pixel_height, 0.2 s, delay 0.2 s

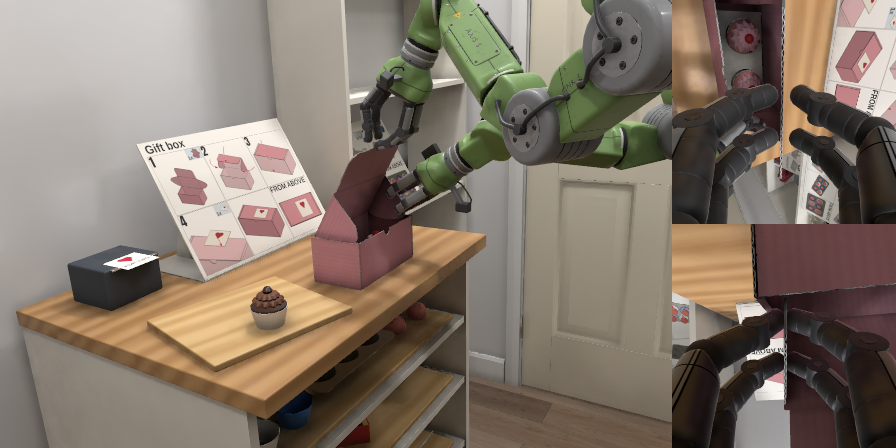R 107 294 1167, -66 56 50, -63 -4 -78, 0, tips 18 -5 147, 18 8 146, -18 7 146, -18 -6 146. L 69 152 1076, -42 86 28, -71 -50 49, 8, tips 19 12 147, 18 -12 147, -18 -12 147, -18 12 146. Base. Camera 414, -2 28 96, 100 6 0

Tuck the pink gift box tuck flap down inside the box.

R397200119500500500500t500510495i500487494m500488494r500510495 L382147244500500500492t500494500i500508500m500507500r500494500 B500500500
